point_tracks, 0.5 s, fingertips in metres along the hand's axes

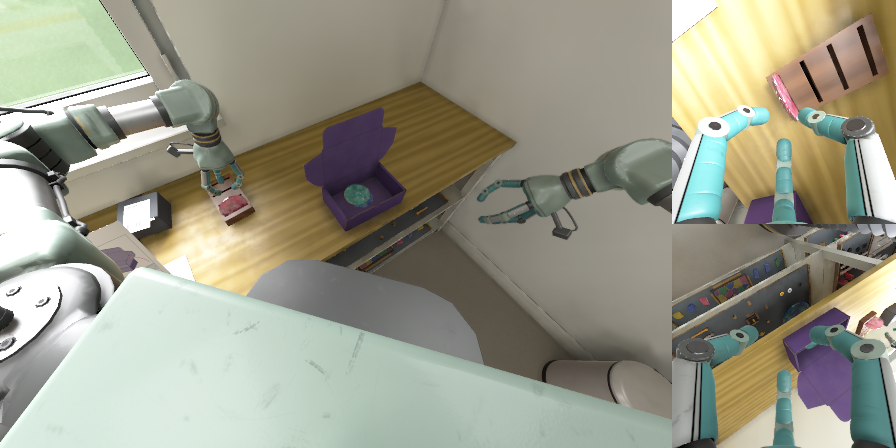R 394 -30 579, -56 31 77, -78 -51 -37, 62, tips 0 -39 147, 34 20 146, -34 19 146. L -329 -114 661, -14 59 79, -60 -69 41, 37, tips 0 26 146, 23 -13 146, -23 -13 146. Base. Head 15 59. Camera 663, 0 -51 -86
0: (547.3, 192.1, 0.487)
1: (495.7, 219.4, 0.594)
2: (478.8, 202.7, 0.564)
3 thumb: (0.000, -0.039, 0.147)
4 index: (0.034, 0.020, 0.146)
5 middle: (-0.034, 0.019, 0.146)
10: (211.1, 149.7, 0.565)
11: (219.6, 178.6, 0.672)
12: (227.3, 190.4, 0.649)
13 thumb: (0.000, 0.026, 0.146)
14 index: (0.023, -0.013, 0.146)
15 middle: (-0.023, -0.013, 0.146)
base: (0.000, 0.000, 0.000)
head: (0.261, 1.032)

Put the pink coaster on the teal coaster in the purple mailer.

0: (547.2, 192.1, 0.487)
1: (495.6, 219.3, 0.595)
2: (478.7, 202.6, 0.565)
3 thumb: (0.000, -0.040, 0.147)
10: (220.3, 170.1, 0.622)
11: (226.9, 193.7, 0.728)
12: (234.1, 205.1, 0.705)
14 index: (0.023, -0.013, 0.147)
head: (0.259, 1.032)
